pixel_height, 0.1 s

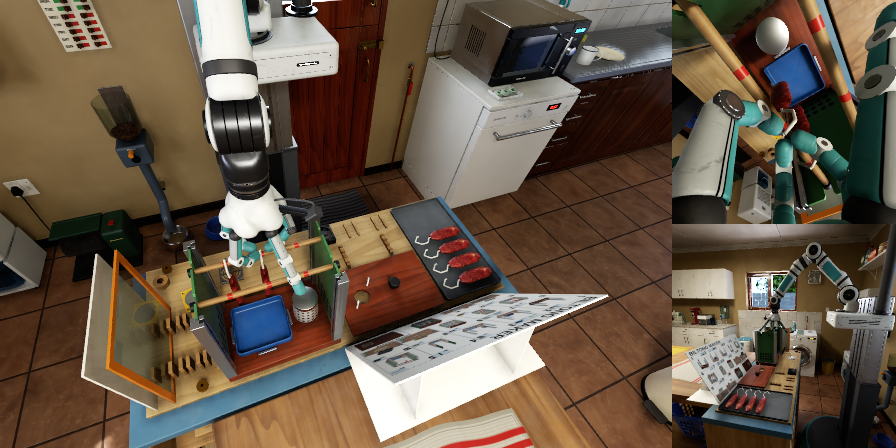R -117 484 339, -2 100 -8, -90 -5 -43, 14, tips 0 -15 132, 107 -35 135, 9 12 133, -9 12 133, -111 -36 131. Base. Camera 757, 3 76 65, 100 -4 0

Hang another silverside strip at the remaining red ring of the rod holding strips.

R259250279500500500499t500500500i504499497m500500500r500500500l499500499 B500500500
